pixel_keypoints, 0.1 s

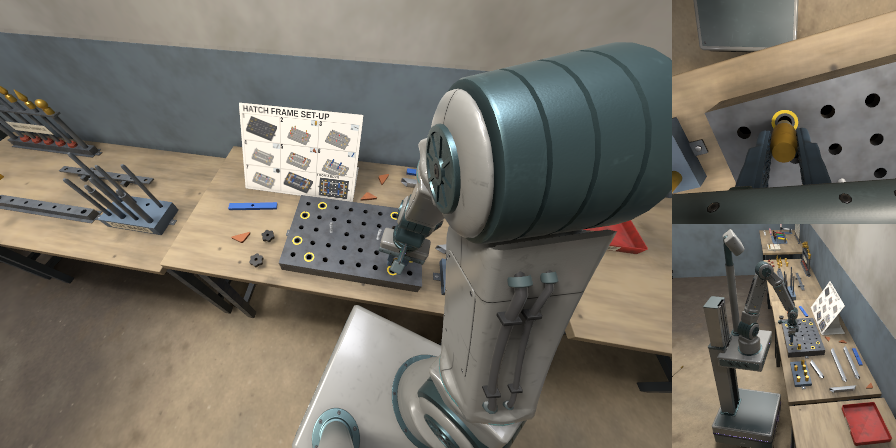R 166 107 683, 0 56 83, -94 -28 20, 23. Base. Head 26 56. Camera 725, 0 -56 -83

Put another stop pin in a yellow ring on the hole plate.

R568526511561559513554556506 B500500500
